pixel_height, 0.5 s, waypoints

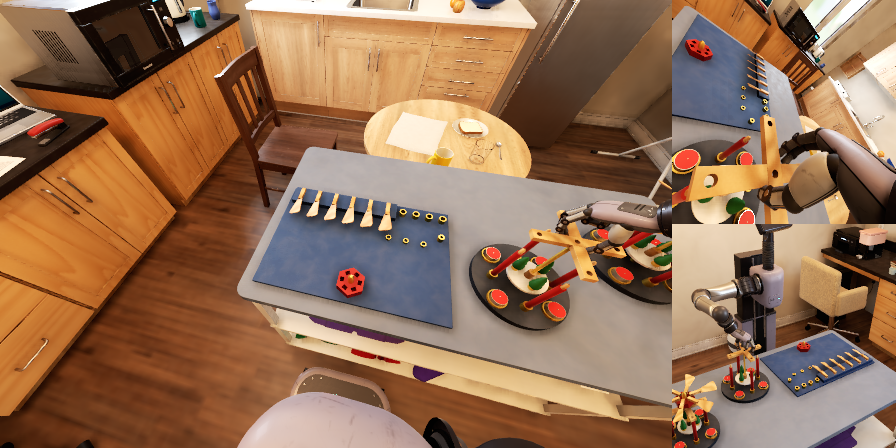R 466 395 253, 0 100 0, -52 0 85, 37, tips 13 13 104, 20 64 105, 6 63 105, -9 35 47. Base. Camera 606, 0 81 59, 100 0 0

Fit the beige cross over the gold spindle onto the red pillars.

R576239210500500499485t501514497i500493499m499493498r500500500 B500500500
